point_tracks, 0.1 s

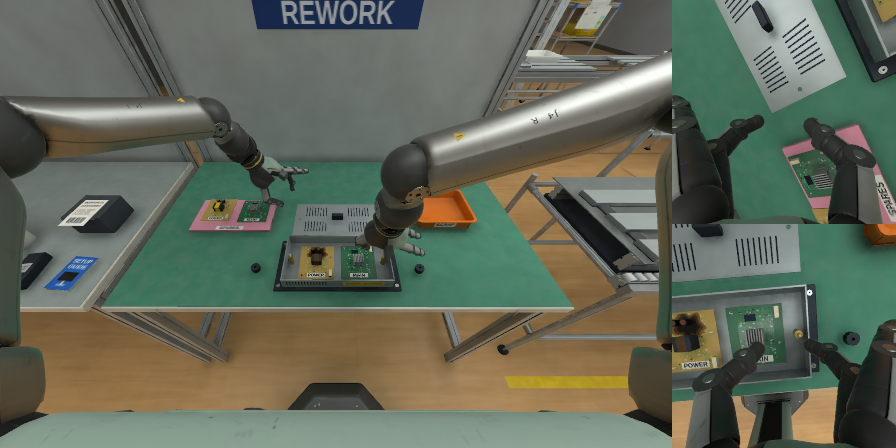R 112 57 582, 4 37 93, 100 -1 -4, 44, tips 0 -31 145, 23 100 131, 0 30 147, -23 102 129. L -162 -94 721, 37 47 80, -51 82 -24, 44, tips 0 32 145, 23 -100 132, 0 -30 146, -23 -99 133. Base. Head 0 48. Camera 579, 0 -67 -75
0: (385.8, 228.9, 0.471)
1: (365.8, 245.1, 0.583)
2: (390.5, 244.8, 0.581)
3: (0.000, -0.031, 0.145)
4: (0.023, 0.100, 0.131)
5: (0.000, 0.030, 0.147)
6: (-0.023, 0.102, 0.129)
10: (261.0, 169.0, 0.624)
11: (279.0, 201.7, 0.713)
12: (290.3, 185.9, 0.729)
13: (0.000, 0.032, 0.145)
14: (0.023, -0.100, 0.132)
15: (0.000, -0.030, 0.146)
16: (-0.023, -0.099, 0.133)
base: (0.000, 0.000, 0.000)
head: (0.000, 0.838)

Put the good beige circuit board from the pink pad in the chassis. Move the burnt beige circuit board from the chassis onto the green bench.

0: (367.6, 229.5, 0.472)
1: (350.9, 245.4, 0.585)
2: (375.6, 245.2, 0.582)
4: (0.023, 0.103, 0.128)
6: (-0.023, 0.103, 0.129)
10: (244.8, 168.2, 0.624)
11: (261.2, 199.9, 0.719)
12: (275.6, 186.0, 0.729)
14: (0.023, -0.103, 0.128)
16: (-0.023, -0.103, 0.129)
base: (0.000, 0.000, 0.001)
